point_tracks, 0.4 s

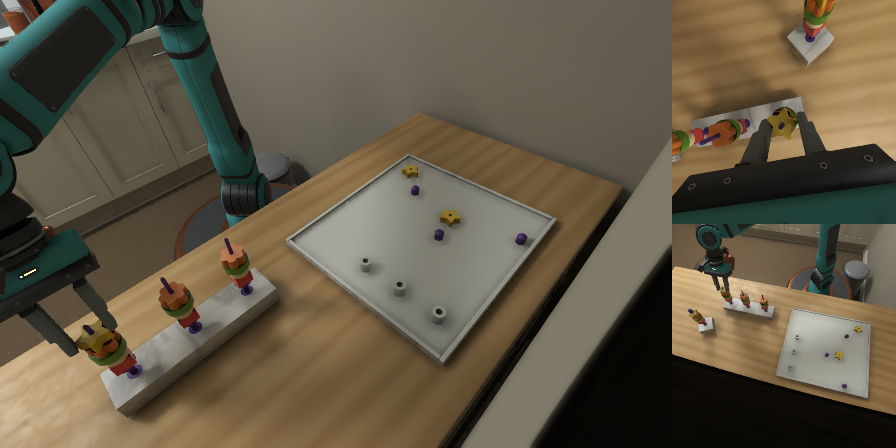R -311 136 441, 30 83 47, -72 52 -47, 37. Camera 540, -6 -72 -70
0: (19.1, 256.3, 0.385)
1: (110.5, 317.0, 0.455)
2: (63.4, 346.8, 0.428)

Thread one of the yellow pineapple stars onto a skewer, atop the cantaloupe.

0: (20.3, 257.4, 0.386)
1: (116.4, 314.5, 0.458)
2: (58.7, 351.3, 0.426)
